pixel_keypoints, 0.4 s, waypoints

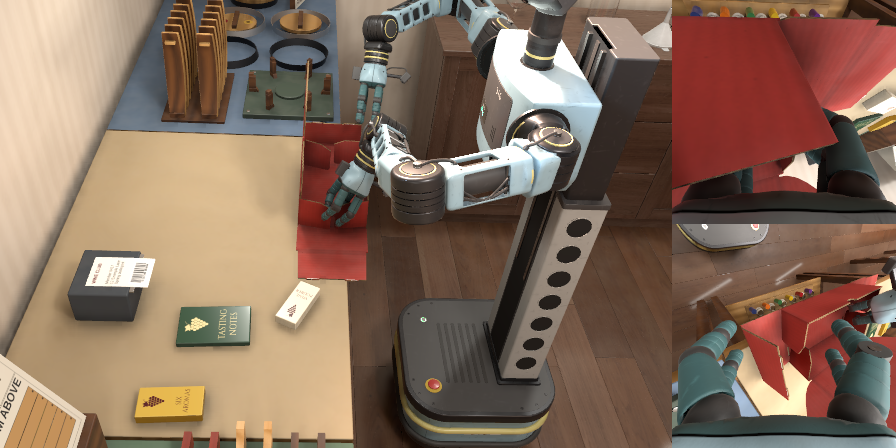R 79 -262 1640, -14 98 13, -8 12 -99, 99, tips 19 -57 131, 19 57 131, -19 57 131, -19 -57 131. L -8 -17 1460, -52 80 31, 12 43 -89, 0, tips 18 9 129, 19 -5 127, -19 -1 124, -19 12 129. Base. Camera 1803, 5 -75 -66

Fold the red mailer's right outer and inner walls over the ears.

R547310543540386506541356514t500499501i500500500m500500500r500500500 L523423501495492501494486501t500492497i500513493m500504500r500482490 B500500500
